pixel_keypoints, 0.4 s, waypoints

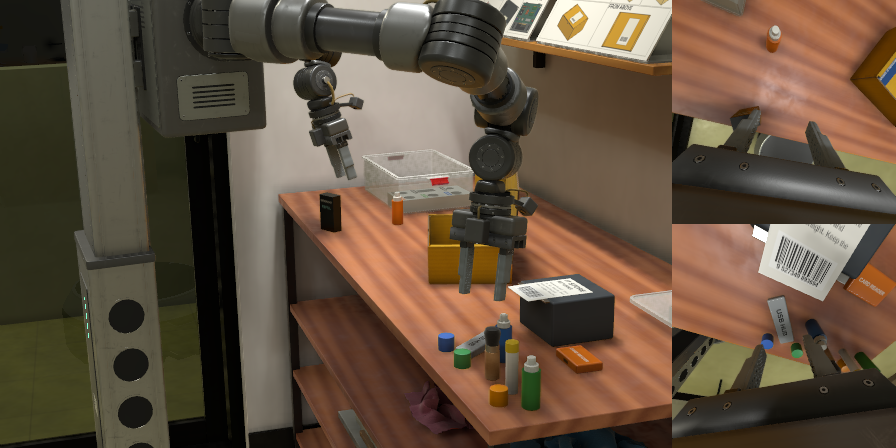R 230 103 1610, -8 99 12, 78 14 -61, 52. L 20 -113 2257, 32 92 21, 33 11 -94, 64. Base. Camera 1406, -3 -96 -26

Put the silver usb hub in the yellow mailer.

R651555513 L491345500 B500500500
